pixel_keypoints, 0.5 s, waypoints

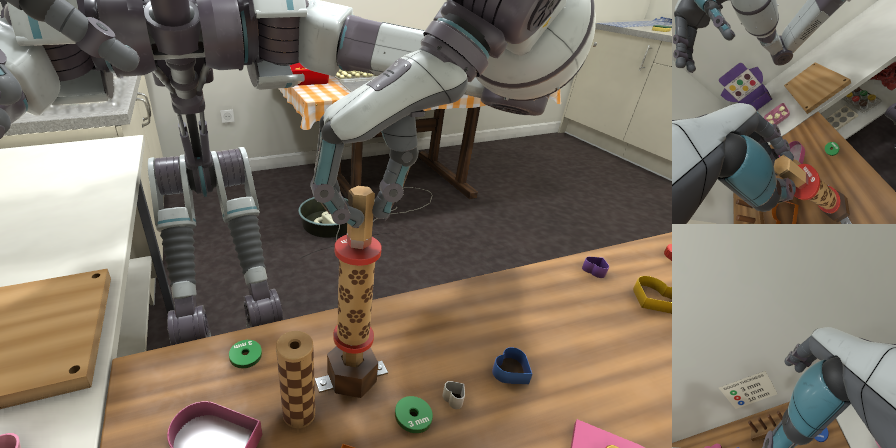R -199 -114 310, 76 60 25, -11 50 -86, 119, tips 21 -14 152, 30 130 154, 6 130 155. L 32 -21 479, 0 85 53, 97 -13 22, 18, tips 20 -39 153, 34 -81 155, 9 -73 152. Camera 539, 1 -84 -54

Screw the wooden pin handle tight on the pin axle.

R103111499281247501154300502 L531312496541464509511477489t500502500i500498500m500498500
